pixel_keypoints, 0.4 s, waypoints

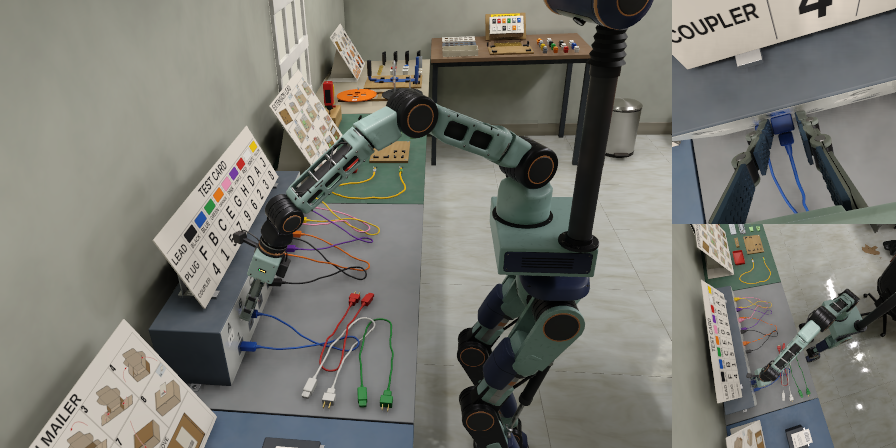R -209 199 1412, -35 79 51, 15 -49 86, 33. Base. Camera 968, -7 -87 -48

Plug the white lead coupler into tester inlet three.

R440554479422623477427602478 B500500500
